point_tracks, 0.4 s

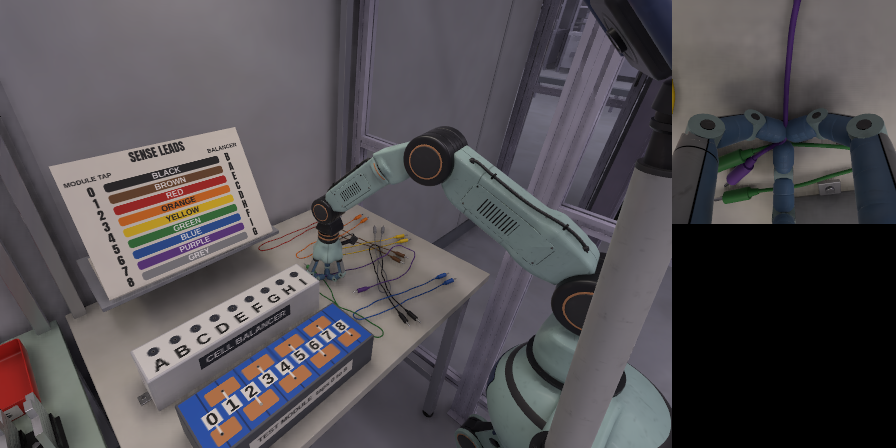R -28 166 1115, -4 84 54, 1 54 -84, 4, tips 0 -6 131, 7 5 131, -14 7 129. Base. Camera 742, 3 -84 -54
0: (327.0, 245.5, 1.050)
1: (326.0, 274.3, 1.126)
2: (325.9, 279.6, 1.105)
3: (0.000, -0.006, 0.131)
4: (0.007, 0.005, 0.131)
5: (-0.014, 0.007, 0.129)
base: (0.000, 0.000, 0.000)

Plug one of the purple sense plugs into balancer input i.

0: (343.9, 243.6, 1.054)
1: (341.9, 272.9, 1.127)
2: (342.1, 277.2, 1.111)
3: (0.000, -0.003, 0.129)
4: (0.000, 0.000, 0.127)
5: (-0.011, 0.007, 0.128)
